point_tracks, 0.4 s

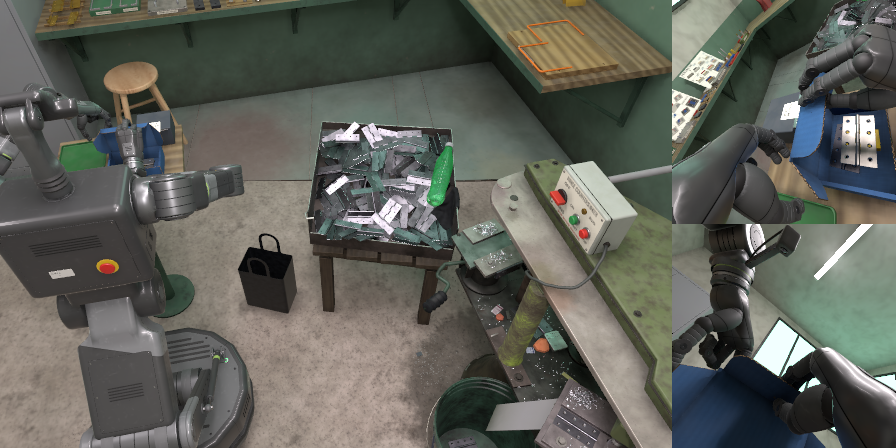R -679 -312 1686, -20 -61 77, -5 -78 -63, 0, tips 15 42 123, 24 54 126, 7 55 125, -10 41 58, -21 40 53. L -787 -304 1713, 1 64 77, -65 58 -48, 52, tips 15 -13 124, 24 -80 125, 7 -80 125, -10 -40 66, -22 -39 59. Base. Camera 2017, -2 -67 -74
0: (122.2, 145.3, 1.594)
1: (127.5, 129.8, 1.692)
2: (125.6, 124.3, 1.680)
3: (0.015, 0.042, 0.123)
4: (0.024, 0.054, 0.126)
5: (0.007, 0.055, 0.125)
6: (-0.010, 0.041, 0.058)
7: (-0.021, 0.040, 0.053)
10: (83.3, 101.4, 1.621)
11: (87.5, 136.6, 1.696)
12: (106.5, 125.8, 1.730)
13: (0.015, -0.013, 0.124)
14: (0.024, -0.080, 0.125)
15: (0.007, -0.080, 0.125)
16: (-0.010, -0.040, 0.066)
17: (-0.022, -0.039, 0.059)
base: (0.000, 0.000, 0.000)

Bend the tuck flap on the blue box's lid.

0: (118.2, 132.2, 1.573)
1: (126.6, 127.1, 1.686)
2: (124.9, 120.7, 1.677)
3: (0.016, 0.040, 0.123)
4: (0.025, 0.056, 0.126)
5: (0.007, 0.056, 0.125)
6: (-0.010, 0.041, 0.059)
7: (-0.021, 0.040, 0.054)
10: (83.3, 101.3, 1.622)
11: (87.5, 136.6, 1.696)
12: (106.5, 125.8, 1.731)
13: (0.015, -0.014, 0.124)
15: (0.006, -0.080, 0.125)
16: (-0.010, -0.040, 0.065)
17: (-0.021, -0.039, 0.059)
